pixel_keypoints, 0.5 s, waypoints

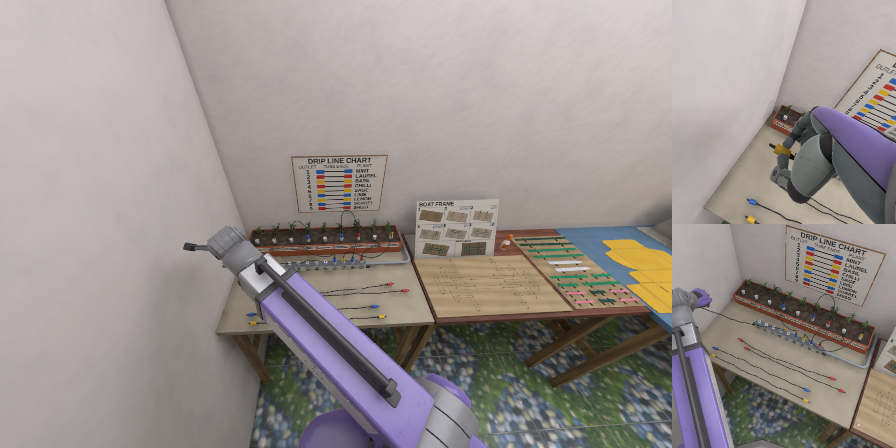R -346 117 722, -34 73 59, -8 -64 76, 0, tips 18 36 104, 19 59 104, 7 32 70, -8 29 64, -17 31 57. Base. Camera 893, 0 -76 -64

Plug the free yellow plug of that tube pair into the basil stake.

R395473426391523432394517434t499504497i501493496m500500500r499500499l501500500 B500500500
